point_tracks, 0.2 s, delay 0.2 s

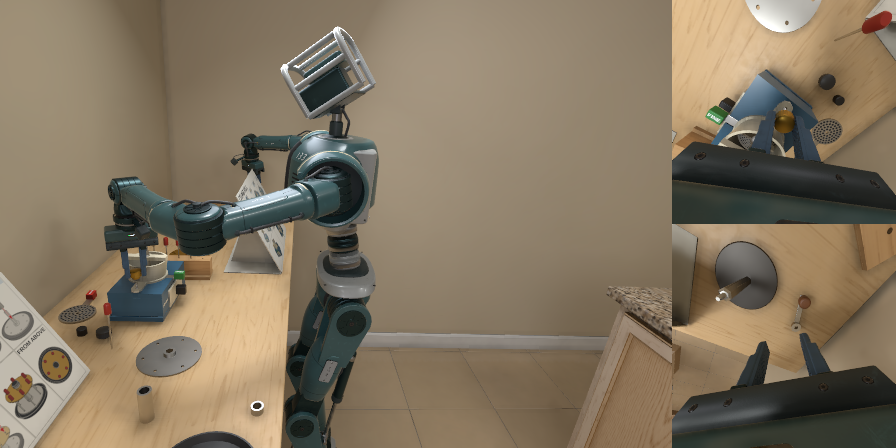R -378 -179 1792, 3 90 44, -74 -27 62, 44. L -500 119 955, -8 94 33, -86 11 -50, 25. Base. Camera 606, 8 -94 -33
0: (251.1, 159.8, 1.739)
1: (258.5, 186.2, 1.772)
2: (250.2, 183.3, 1.811)
10: (129.8, 225.5, 0.915)
11: (124.4, 272.1, 0.943)
12: (144.5, 269.1, 0.966)
base: (0.000, 0.000, 0.000)

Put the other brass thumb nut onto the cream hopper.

0: (256.3, 172.3, 1.812)
1: (263.2, 197.5, 1.843)
2: (256.4, 194.2, 1.887)
10: (129.8, 225.3, 0.915)
11: (130.1, 271.2, 0.949)
12: (139.1, 269.8, 0.959)
